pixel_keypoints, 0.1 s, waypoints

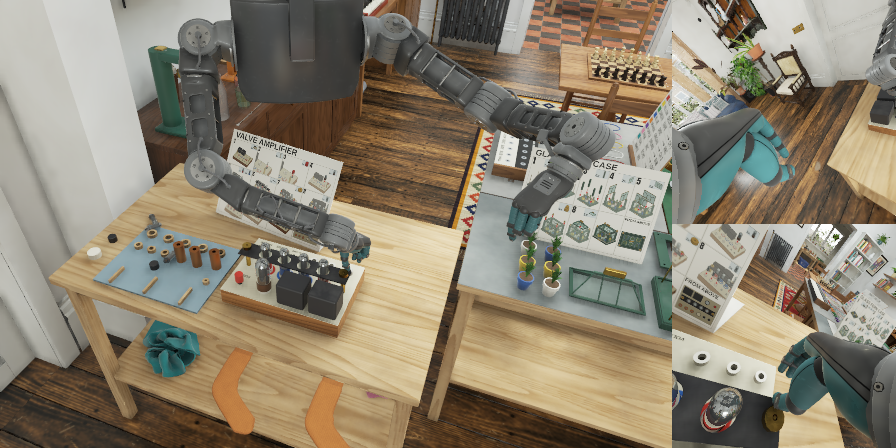R 44 110 1417, -4 77 64, 57 -51 64, 32, tips 14 27 123, 24 74 125, 6 74 125, -10 40 66. L 368 18 1016, -8 79 61, 77 -35 54, 4, tips 15 -33 124, 16 -61 125, 7 -43 74, -10 -40 66. Base. Camera 1936, 3 -77 -63

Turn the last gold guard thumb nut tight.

R518512495509569493521551497t495490501i500501500m500500500r500500500 L698438499684507501675516498t500500500i499501500m500499499r500500500 B500500500
